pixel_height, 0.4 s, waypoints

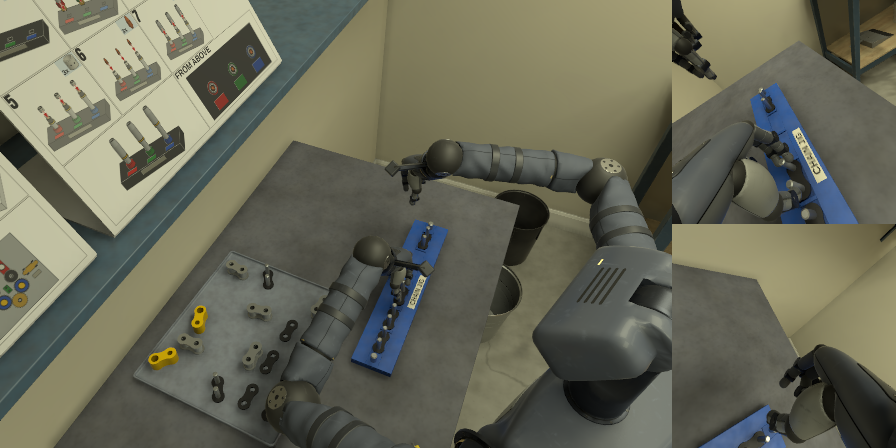R 183 893 924, 0 100 0, -23 0 97, 18, tips 15 24 125, 16 70 126, 6 44 74, -10 40 66, -21 39 59. L 156 991 723, 12 99 -11, -41 -5 -91, 32, tips 15 -22 124, 24 -68 126, 6 -71 125, -10 -41 59, -21 -41 53. Base. Camera 1056, 1 74 68, 100 -1 0

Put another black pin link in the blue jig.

R409192163500500500499t500500500i500500500m500500500r500500500l501500499 L399286061499502496485t500494499i499502499m500504499r500500500l500501500 B500500500
